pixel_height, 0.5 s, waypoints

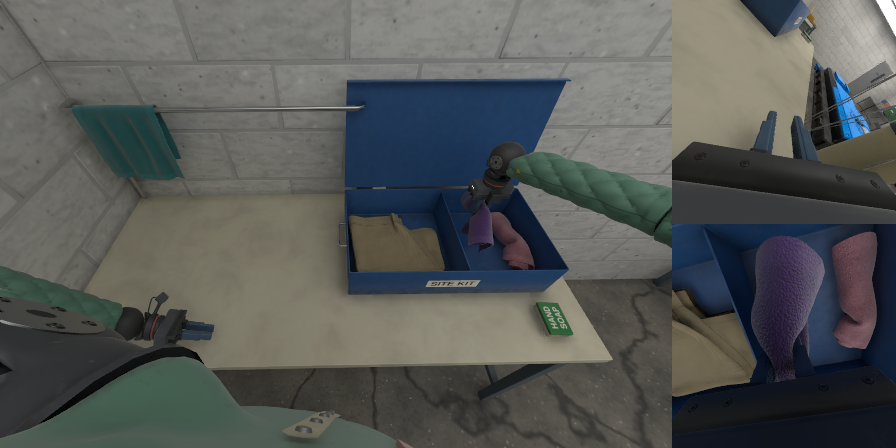R 466 677 640, 0 100 0, 100 0 3, 21. L -361 808 294, 94 33 2, 18 -47 -86, 22. Base. Head 20 49. Camera 859, 0 76 65, 100 0 0

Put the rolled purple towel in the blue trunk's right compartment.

R476212173500501500498 L207331050500500500500 B500500500
